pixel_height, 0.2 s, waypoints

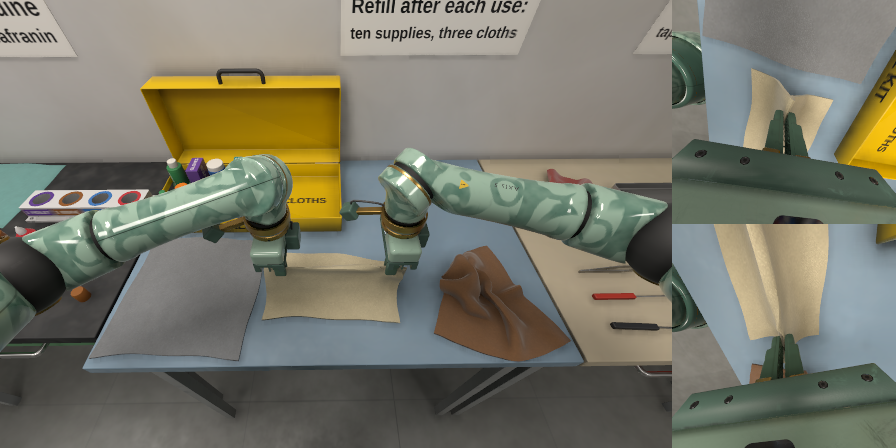R 104 476 311, 0 100 0, -1 0 100, 5. L -105 476 308, 0 100 1, -1 -1 100, 4. Base. Head 0 49. Camera 564, 0 75 66, 100 0 0

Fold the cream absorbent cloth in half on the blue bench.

R391254115500500499498 L278255115500500500498 B500500500 E500500
